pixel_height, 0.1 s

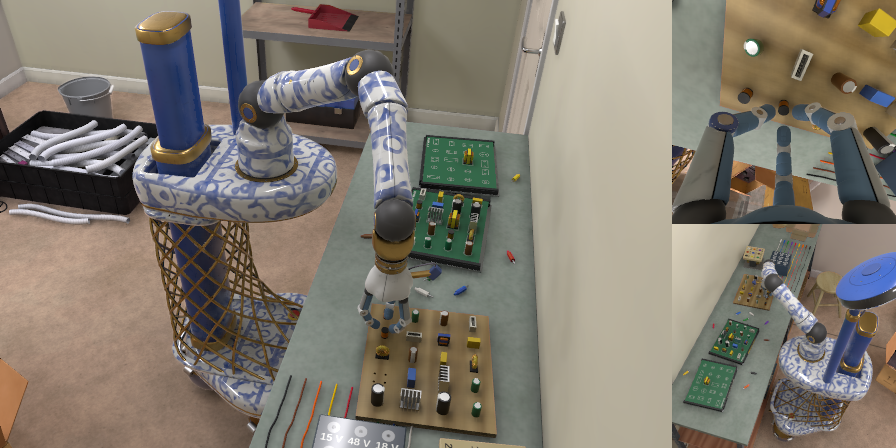R 103 882 837, -1 100 0, -32 0 -95, 23, tips 0 -20 147, 17 10 146, -17 9 147. Base. Camera 940, 0 61 79, 100 0 0

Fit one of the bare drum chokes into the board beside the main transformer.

R385324044500500500501i501500500m500500500 B500500500
